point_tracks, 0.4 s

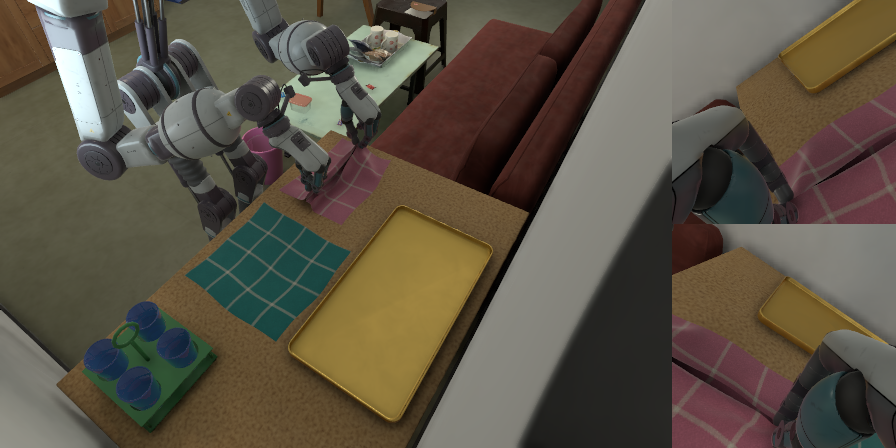R -58 -94 1061, 1 63 78, 81 45 -38, 0, tips 19 50 154, 25 67 156, 9 56 78. L 64 -225 1164, 1 64 77, -81 -45 38, 0, tips 23 -48 151, 25 -67 152, 9 -56 79. Base. Camera 811, -2 -64 -77
0: (308.4, 148.2, 0.968)
1: (308.3, 183.6, 1.065)
2: (314.7, 186.9, 1.058)
3: (0.019, 0.050, 0.154)
4: (0.025, 0.067, 0.156)
5: (0.009, 0.056, 0.078)
10: (359.9, 102.5, 1.071)
11: (355.4, 138.8, 1.168)
12: (361.5, 141.5, 1.160)
13: (0.023, -0.048, 0.151)
14: (0.025, -0.067, 0.152)
15: (0.009, -0.056, 0.079)
base: (0.000, 0.000, 0.000)

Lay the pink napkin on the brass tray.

0: (308.3, 142.8, 0.958)
1: (308.4, 179.3, 1.054)
2: (314.8, 182.7, 1.046)
3: (0.023, 0.067, 0.148)
4: (0.028, 0.049, 0.149)
10: (359.3, 97.3, 1.060)
11: (355.5, 134.5, 1.156)
12: (361.6, 137.2, 1.148)
13: (0.023, -0.054, 0.149)
14: (0.026, -0.062, 0.150)
